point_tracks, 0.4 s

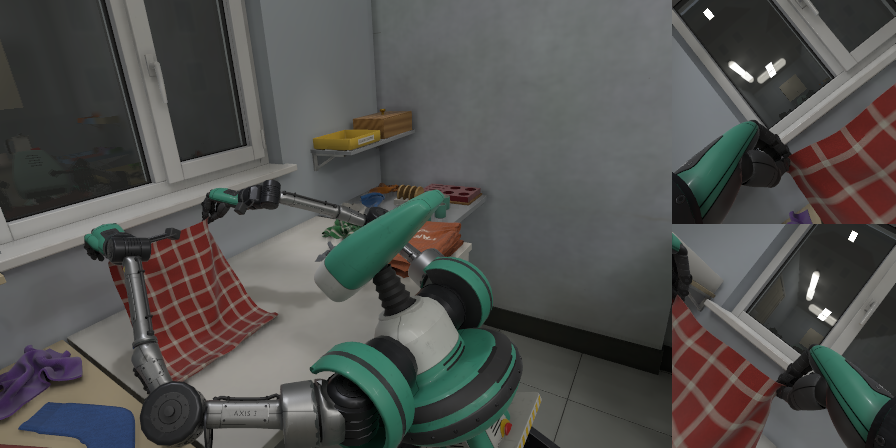R -371 -14 1185, -57 66 48, -75 -66 1, 0, tips 13 44 124, 21 50 126, 5 52 126, -13 47 122, -28 49 110. L -537 74 991, -41 56 72, 56 78 -28, 0, tips 16 -51 120, 21 -57 126, 4 -51 124, -13 -49 122, -27 -51 110. Base. Camera 1442, -9 -93 -35
0: (225.1, 189.1, 1.127)
1: (209.2, 220.5, 1.185)
2: (204.0, 215.9, 1.185)
3: (0.013, 0.044, 0.124)
4: (0.021, 0.050, 0.126)
5: (0.005, 0.052, 0.126)
6: (-0.013, 0.047, 0.122)
7: (-0.028, 0.049, 0.110)
10: (114.1, 226.2, 0.905)
11: (114.7, 256.9, 0.989)
12: (111.2, 250.3, 0.994)
13: (0.016, -0.051, 0.120)
14: (0.021, -0.057, 0.126)
15: (0.004, -0.051, 0.124)
16: (-0.013, -0.049, 0.122)
17: (-0.027, -0.051, 0.110)
base: (0.000, 0.000, 0.000)

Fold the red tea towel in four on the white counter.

0: (218.0, 200.2, 1.161)
1: (204.4, 231.0, 1.220)
2: (199.3, 226.7, 1.220)
3: (0.019, 0.074, 0.109)
4: (0.019, 0.033, 0.118)
5: (0.005, 0.042, 0.121)
7: (-0.027, 0.049, 0.110)
10: (110.4, 237.8, 0.942)
11: (111.9, 268.0, 1.024)
12: (108.6, 261.7, 1.030)
13: (0.019, -0.067, 0.112)
14: (0.020, -0.038, 0.118)
15: (0.005, -0.047, 0.122)
